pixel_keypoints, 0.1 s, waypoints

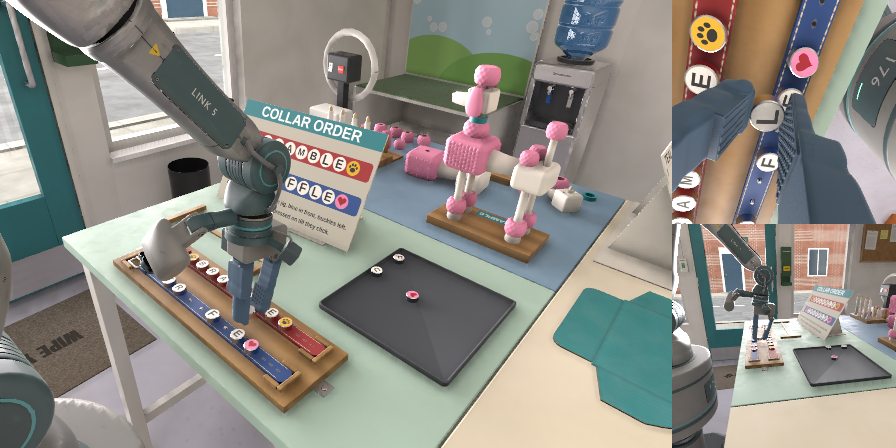R -147 141 713, -14 92 38, -64 21 -74, 22. Base. Camera 1370, 4 -87 -50

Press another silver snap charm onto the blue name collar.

R388535511391629506374639518 B500500500
